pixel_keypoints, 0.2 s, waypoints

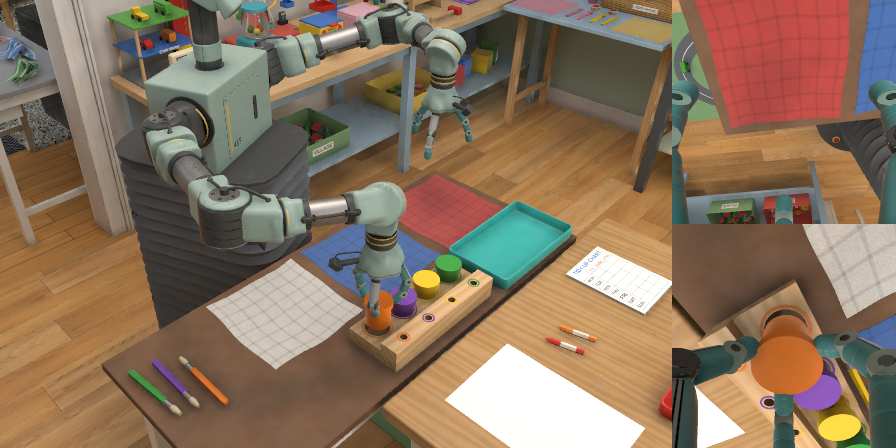R 87 155 1322, 1 81 59, 26 -57 78, 51, tips 0 -31 145, 31 18 146, -30 17 146. L 258 -216 1670, 1 81 59, -39 54 -74, 142, tips 0 82 147, 71 -41 147, -71 -41 147. Base. Camera 1009, -1 -81 -59

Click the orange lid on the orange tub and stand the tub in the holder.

R543548503539631507544603498t500527488i465480481m534480481 L604308500590394500608352500 B500500500
